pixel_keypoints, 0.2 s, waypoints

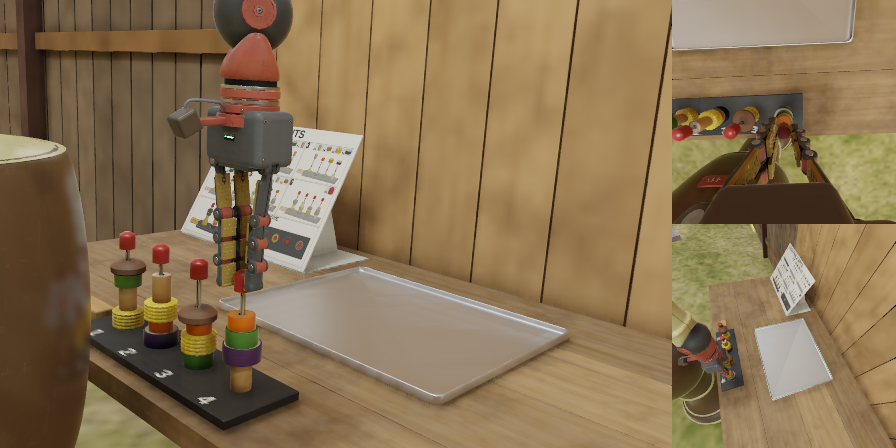R -103 52 754, -6 97 22, 72 19 -67, 20. Base. Camera 372, 5 -98 -21

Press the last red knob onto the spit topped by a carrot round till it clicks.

R411423504398575500416586507 B500500500
